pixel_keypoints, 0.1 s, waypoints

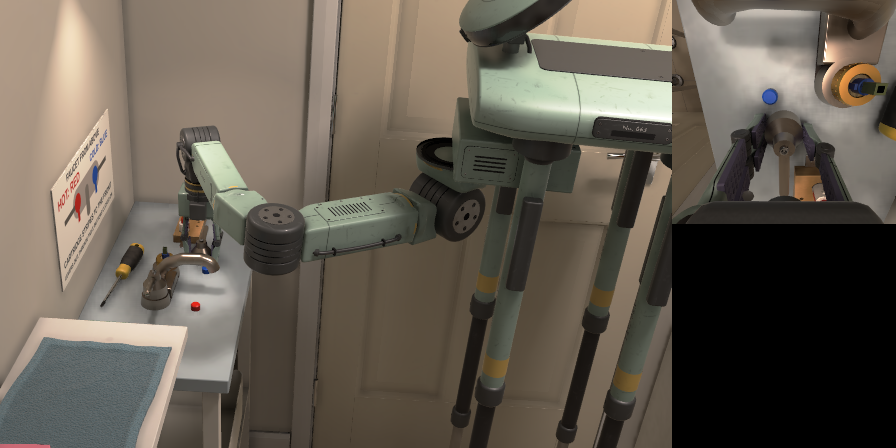R -281 57 1761, -7 87 49, -100 -7 -2, 44. Camera 954, 6 -87 -49

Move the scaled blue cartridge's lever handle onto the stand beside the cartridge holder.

R365464500384540500348537500
